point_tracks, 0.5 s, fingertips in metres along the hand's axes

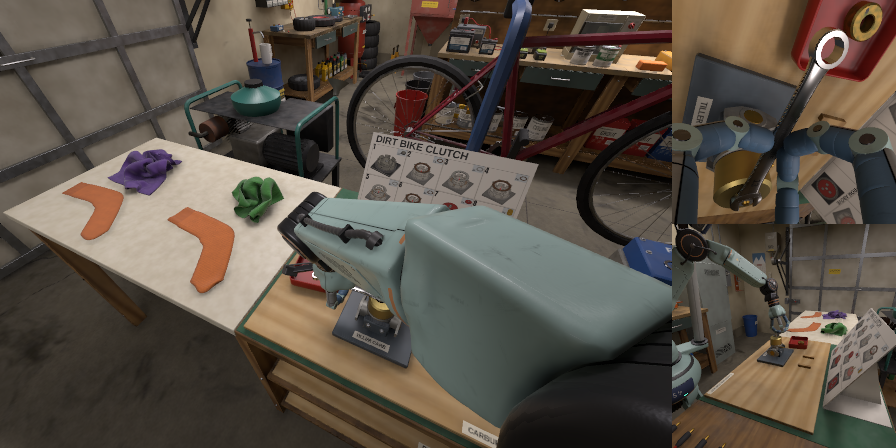R 28 127 585, 23 49 84, 44 -83 36, 6, tips 0 -17 131, 7 5 133, -4 6 132. Base. Camera 615, 0 -73 -69
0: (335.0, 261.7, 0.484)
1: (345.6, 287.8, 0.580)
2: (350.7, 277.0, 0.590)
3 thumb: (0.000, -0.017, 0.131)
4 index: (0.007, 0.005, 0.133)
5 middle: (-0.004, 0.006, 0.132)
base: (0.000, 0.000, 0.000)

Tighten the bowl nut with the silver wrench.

0: (338.6, 253.0, 0.499)
1: (350.6, 281.1, 0.592)
2: (355.9, 273.7, 0.598)
3 thumb: (0.000, -0.006, 0.125)
4 index: (-0.008, -0.004, 0.119)
5 middle: (0.009, -0.005, 0.118)
